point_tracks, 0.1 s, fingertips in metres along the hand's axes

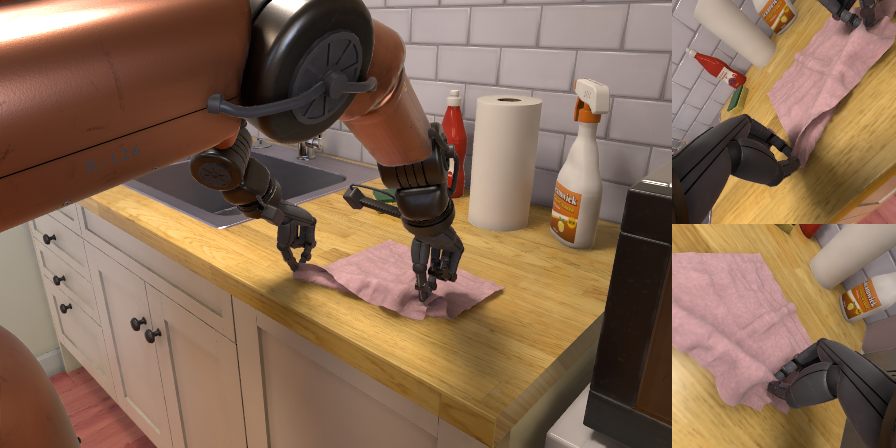R 123 93 727, -12 97 22, 64 -9 76, 0, tips 13 33 104, 14 46 104, 6 38 53, -8 36 47. L -58 60 812, 2 93 37, -71 28 -65, 0, tips 13 -33 103, 14 -46 103, 6 -37 55, -9 -35 48. Camera 385, -2 -93 -37
0: (439.4, 205.5, 0.701)
1: (421.5, 293.2, 0.719)
2: (429.1, 290.3, 0.735)
3 thumb: (0.013, 0.033, 0.104)
4 index: (0.014, 0.046, 0.104)
5 middle: (0.006, 0.038, 0.053)
6 ring: (-0.008, 0.036, 0.047)
10: (292.9, 187.0, 0.767)
11: (291.8, 264.6, 0.805)
12: (301.7, 260.3, 0.818)
13 thumb: (0.013, -0.033, 0.103)
14 index: (0.014, -0.046, 0.103)
15 middle: (0.006, -0.037, 0.055)
16 ring: (-0.009, -0.035, 0.048)

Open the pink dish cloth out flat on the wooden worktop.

0: (436.4, 210.6, 0.694)
1: (418.7, 299.0, 0.713)
2: (426.3, 296.0, 0.728)
3 thumb: (0.013, 0.038, 0.101)
4 index: (0.014, 0.041, 0.102)
5 middle: (0.005, 0.038, 0.053)
10: (289.8, 190.9, 0.765)
11: (288.8, 268.5, 0.803)
12: (298.8, 264.2, 0.816)
13 thumb: (0.013, -0.034, 0.102)
15 middle: (0.006, -0.037, 0.054)
16 ring: (-0.009, -0.035, 0.049)
